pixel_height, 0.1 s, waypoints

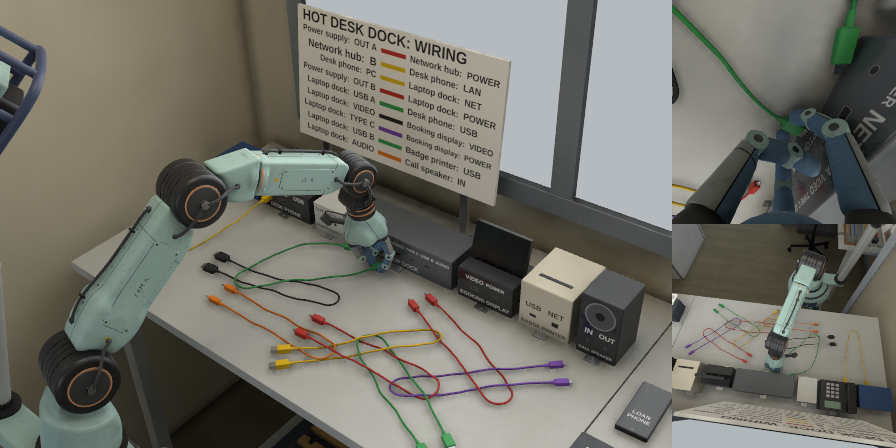R 3 1163 1473, 12 99 8, 81 -14 57, 25, tips 0 29 102, 15 7 148, -15 7 148. Base. Camera 1179, -4 58 81, 100 7 0

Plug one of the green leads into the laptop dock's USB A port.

R372264015500500500484t500500498i481494493m520493493 B499500500
